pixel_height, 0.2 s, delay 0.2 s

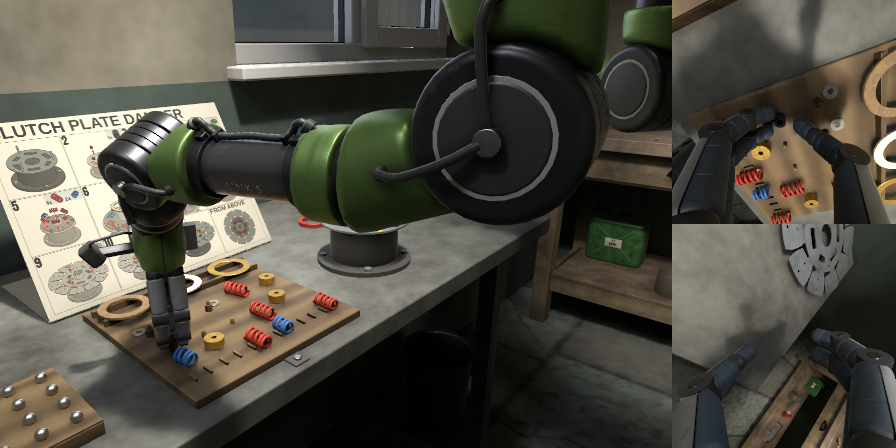R 284 199 1040, -16 79 59, -20 -61 76, 60, tips 0 -39 145, 12 38 146, -12 38 146. L -209 323 561, 0 100 0, -39 0 92, 20, tips 0 19 145, 12 -18 146, -12 -19 147. Base. Camera 347, 0 32 95, 100 1 0

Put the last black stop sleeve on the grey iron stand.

R475151149500500500501t500500499i500500500m500500500 L171330021500500500501t500499500i500500500m500500500 B500500500
